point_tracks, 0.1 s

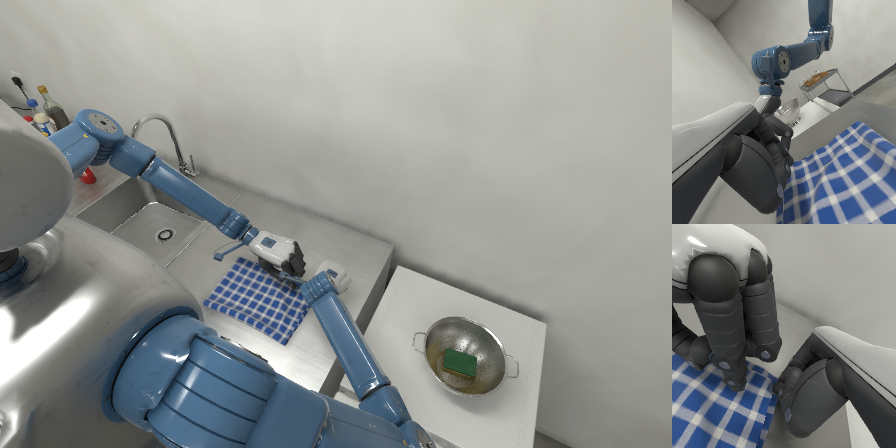R -56 227 1270, -21 58 79, 45 -66 61, 0, tips 30 62 114, 26 59 173, 9 62 106, -14 57 94, -31 55 85. L -139 196 1220, 40 78 48, -80 4 60, 0, tips 30 -62 114, 24 -68 177, 9 -62 105, -15 -58 94, -31 -55 85. Camera 1149, 3 -69 -72
0: (325.0, 273.2, 1.176)
1: (317.0, 292.5, 1.264)
2: (319.8, 288.0, 1.276)
3: (0.030, 0.062, 0.114)
4: (0.026, 0.059, 0.173)
5: (0.009, 0.062, 0.106)
6: (-0.014, 0.057, 0.094)
7: (-0.031, 0.055, 0.085)
10: (274.5, 256.2, 1.163)
11: (290.0, 283.3, 1.226)
12: (294.5, 283.6, 1.214)
13: (0.030, -0.062, 0.114)
14: (0.024, -0.068, 0.177)
15: (0.009, -0.062, 0.105)
16: (-0.015, -0.058, 0.094)
17: (-0.031, -0.055, 0.085)

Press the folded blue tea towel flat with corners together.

0: (325.1, 273.2, 1.176)
1: (317.1, 292.5, 1.264)
2: (319.9, 287.9, 1.276)
3: (0.030, 0.063, 0.114)
4: (0.027, 0.057, 0.172)
5: (0.009, 0.061, 0.106)
10: (282.4, 250.7, 1.188)
11: (297.8, 277.4, 1.251)
12: (302.4, 277.6, 1.238)
13: (0.031, -0.063, 0.114)
17: (-0.031, -0.055, 0.084)
